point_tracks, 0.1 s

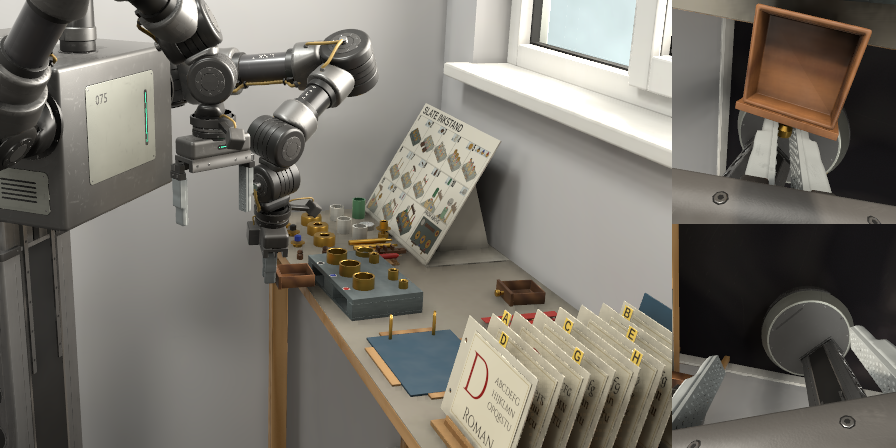R -191 -22 1537, -3 95 31, -73 19 -65, 110. L -130 97 1894, -8 85 52, 21 52 -83, 12. Base. Camera 701, 3 -95 -30
0: (212.3, 134.3, 1.500)
1: (246.1, 202.0, 1.579)
2: (178.4, 216.8, 1.494)
10: (270.9, 219.9, 1.832)
11: (269.2, 277.6, 1.881)
12: (266.6, 268.3, 1.908)
base: (0.000, 0.000, 0.000)

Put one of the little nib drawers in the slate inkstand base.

0: (212.1, 134.5, 1.500)
1: (245.9, 202.2, 1.579)
2: (178.2, 217.1, 1.494)
10: (272.3, 222.5, 1.836)
11: (270.5, 279.3, 1.887)
12: (268.3, 271.4, 1.909)
base: (0.000, 0.000, -0.001)
